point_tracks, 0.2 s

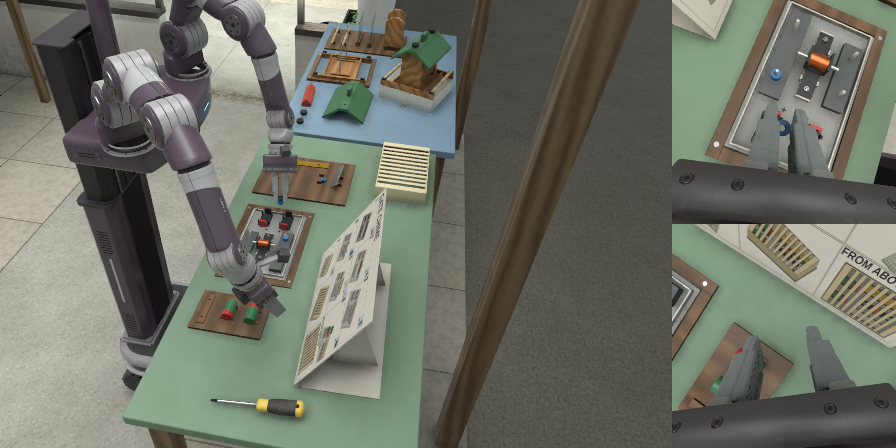R -145 179 1234, 31 53 79, 57 57 -60, 44. L -157 -73 1531, -1 99 12, -100 0 -6, 15. Base. Camera 1074, 5 -75 -66
0: (249.0, 277.8, 1.139)
1: (264.8, 292.4, 1.253)
2: (278.8, 310.8, 1.215)
10: (279.6, 154.5, 1.517)
11: (273.4, 197.2, 1.530)
12: (285.8, 197.3, 1.532)
base: (0.000, 0.000, 0.000)

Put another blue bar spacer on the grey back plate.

0: (248.9, 277.9, 1.139)
1: (264.8, 292.4, 1.254)
2: (278.8, 311.0, 1.215)
10: (266.7, 162.7, 1.491)
11: (257.9, 205.3, 1.505)
12: (268.7, 206.4, 1.504)
